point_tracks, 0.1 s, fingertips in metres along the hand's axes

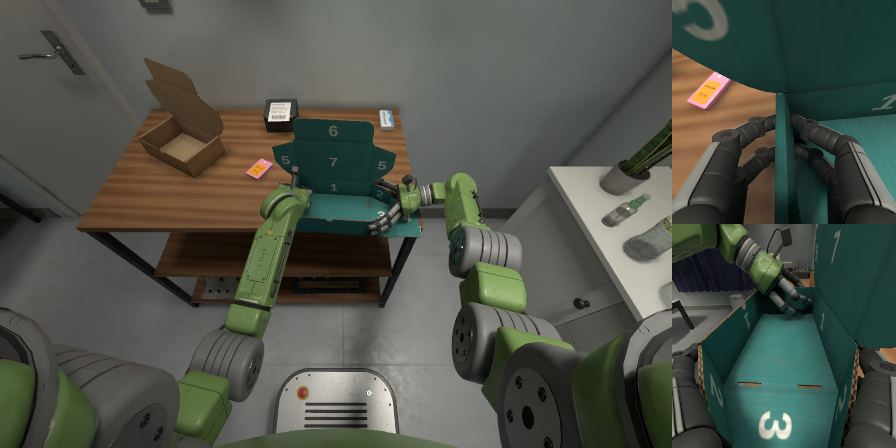R 93 -55 806, -96 15 23, 1 -83 56, 126, tips 19 -89 136, 18 76 144, -18 75 146, -18 -86 138. L -125 -95 843, -2 -26 96, 98 21 8, 5, tips 19 12 145, 18 -10 145, -18 -5 143, -18 18 146. Base. Head 0 56. Camera 1477, 0 -56 -83
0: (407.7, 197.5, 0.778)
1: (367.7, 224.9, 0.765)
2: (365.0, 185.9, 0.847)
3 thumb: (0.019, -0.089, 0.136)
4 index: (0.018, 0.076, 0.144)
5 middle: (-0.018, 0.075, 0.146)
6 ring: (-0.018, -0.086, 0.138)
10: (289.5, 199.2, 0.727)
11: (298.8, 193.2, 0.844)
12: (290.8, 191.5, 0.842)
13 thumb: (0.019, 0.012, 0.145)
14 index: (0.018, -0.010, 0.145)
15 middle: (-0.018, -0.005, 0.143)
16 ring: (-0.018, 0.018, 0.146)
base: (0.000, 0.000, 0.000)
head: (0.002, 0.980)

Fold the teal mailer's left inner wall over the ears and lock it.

0: (407.1, 196.9, 0.779)
1: (367.3, 224.4, 0.766)
2: (364.4, 185.5, 0.848)
3 thumb: (0.018, -0.086, 0.138)
4 index: (0.018, 0.081, 0.141)
5 middle: (-0.018, 0.064, 0.149)
6 ring: (-0.018, -0.076, 0.143)
10: (293.5, 209.5, 0.757)
11: (300.3, 200.4, 0.872)
12: (294.1, 199.4, 0.870)
13 thumb: (0.019, 0.009, 0.144)
14 index: (0.018, -0.006, 0.143)
15 middle: (-0.018, -0.003, 0.143)
16 ring: (-0.018, 0.012, 0.144)
head: (0.003, 0.980)
